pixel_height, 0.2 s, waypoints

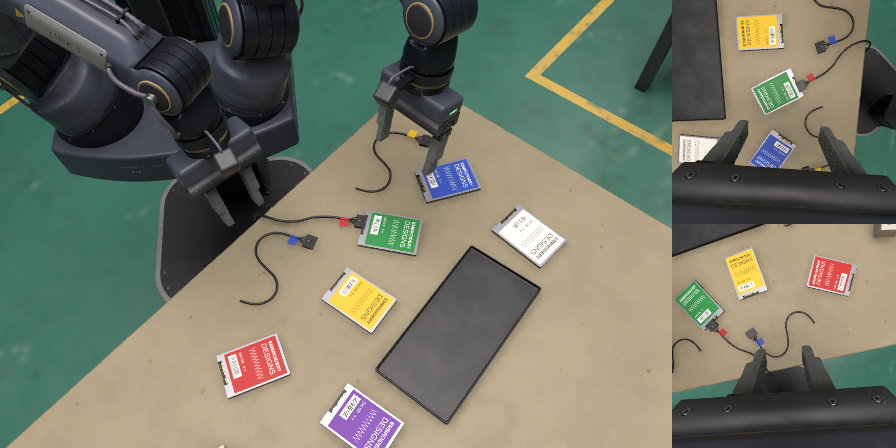R -195 696 444, 15 97 -19, -78 0 -62, 41. L 45 705 538, -18 97 -17, -70 0 72, 83. Camera 878, -7 86 50, 100 8 0

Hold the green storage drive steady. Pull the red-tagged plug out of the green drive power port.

R263204162496487496500 L407161155497519504500
